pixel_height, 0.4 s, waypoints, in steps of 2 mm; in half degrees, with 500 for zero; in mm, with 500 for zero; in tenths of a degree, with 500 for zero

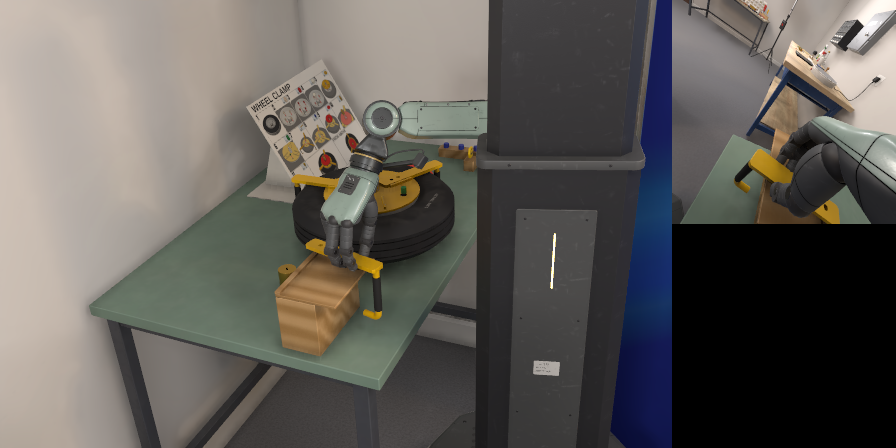R -21 748 1256, 0 100 -1, -65 -1 -76, 26, tips 20 36 147, 30 81 149, 7 81 149, -13 51 68. Base. Camera 1647, -4 47 88, 100 8 0

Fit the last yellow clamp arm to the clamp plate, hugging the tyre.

R375236450500555500485t503534486i499482495m499483494r500499500 B500500500
